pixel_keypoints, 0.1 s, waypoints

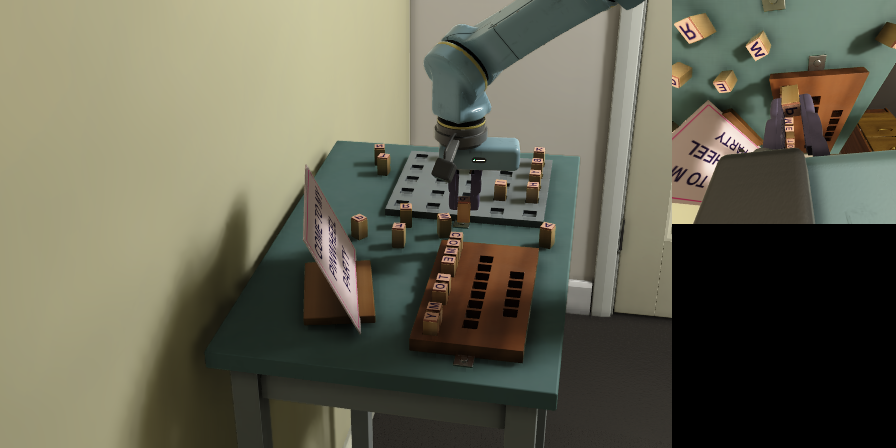R 167 -33 1373, 2 88 47, 99 3 -11, 16. Camera 1516, -4 -88 -47

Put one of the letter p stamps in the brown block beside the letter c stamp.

R639354476625479477645479478
